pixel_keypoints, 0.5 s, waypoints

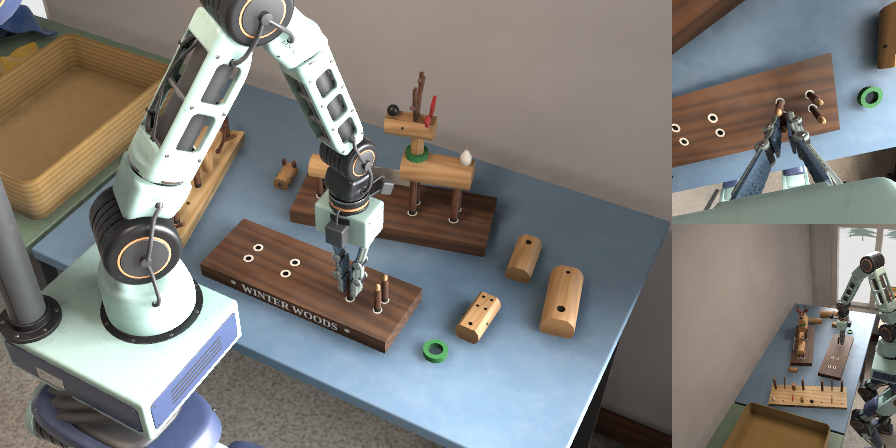R 24 99 1563, 2 73 68, 87 32 -37, 10. Base. Camera 1208, -2 -73 -68

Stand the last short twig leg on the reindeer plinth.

R512513504507586502518592505 B500500500
